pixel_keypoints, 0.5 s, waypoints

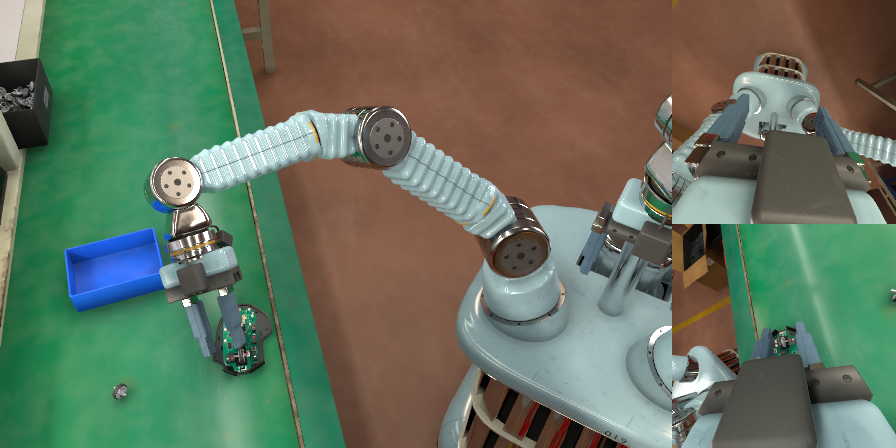R -154 161 921, 30 95 4, -95 29 13, 33. L 348 64 789, 1 68 73, -85 -38 37, 94. Camera 833, -1 -68 -73

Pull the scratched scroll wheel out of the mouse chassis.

R360556503406670502370687503 L830472501
